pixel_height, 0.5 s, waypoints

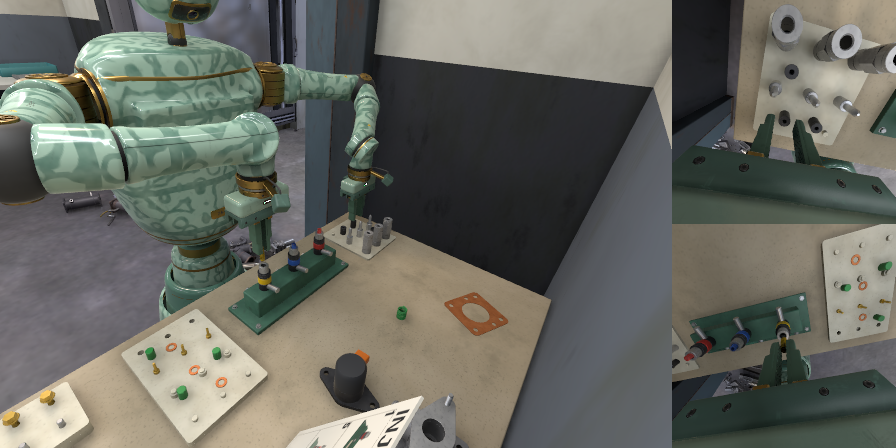R -125 378 522, -1 100 0, -63 0 -77, 9. L 87 489 859, 1 100 0, -63 1 -78, 27. Base. Camera 543, 3 52 85, 100 -6 0

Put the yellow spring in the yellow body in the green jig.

R261247159500500500491 L355213054 B500500500
